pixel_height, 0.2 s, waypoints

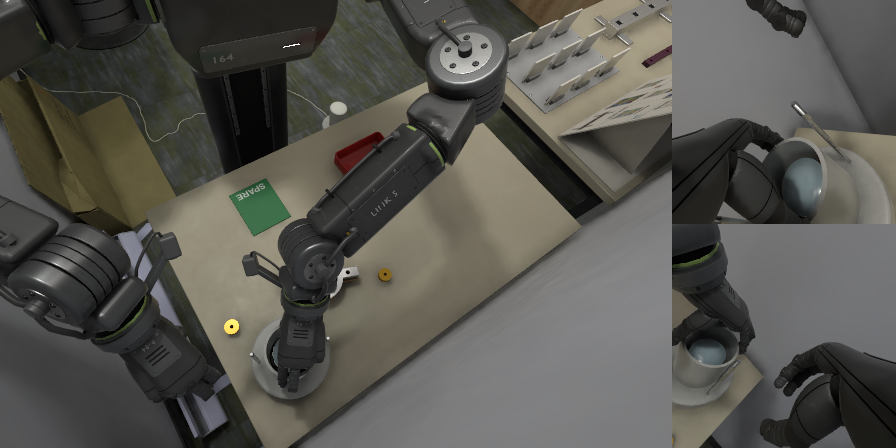R -126 520 38, 0 100 1, 68 0 -73, 32, tips 13 17 104, 20 62 105, 6 62 105, -8 34 56, -18 33 50. L -7 610 65, 0 100 0, 6 0 100, 81, tips 12 10 103, 20 -89 104, 5 -89 105, -8 -34 55, -18 -33 50. Base. Camera 722, 9 90 42, 99 -10 0

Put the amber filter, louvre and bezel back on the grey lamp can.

R195361202500500500501t500500500i500500500m500500500r500500499l500500500 L290347123t500501500i500500500m500500500r500500499l500500499
